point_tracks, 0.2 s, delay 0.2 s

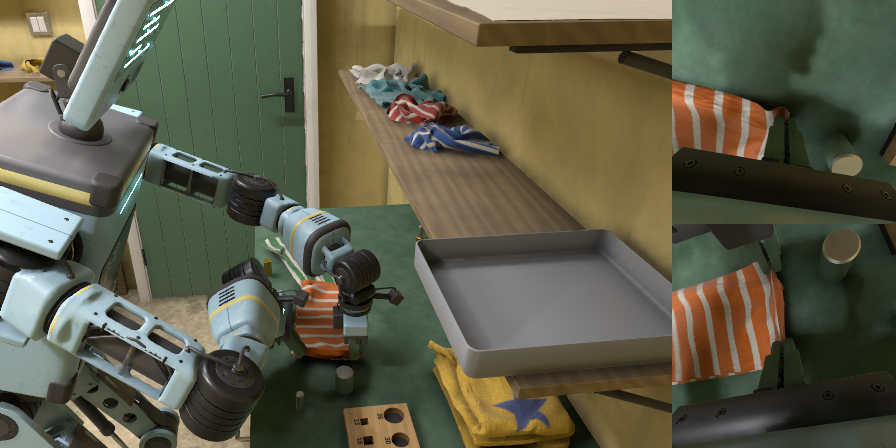R -76 264 1139, 47 75 47, 0 53 -85, 3. L 38 271 1139, -1 87 50, 0 50 -87, 3. Base. Camera 1600, 0 -88 -47
0: (268.8, 309.8, 1.083)
1: (299.2, 344.1, 1.149)
2: (298.6, 352.1, 1.129)
10: (354.4, 306.5, 1.079)
11: (353.2, 355.2, 1.129)
12: (352.8, 347.6, 1.149)
base: (0.000, 0.000, 0.000)

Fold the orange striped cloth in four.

0: (268.5, 288.3, 1.086)
1: (298.3, 328.5, 1.141)
2: (297.8, 334.3, 1.123)
10: (353.9, 285.5, 1.082)
11: (353.0, 338.1, 1.122)
12: (352.6, 331.9, 1.141)
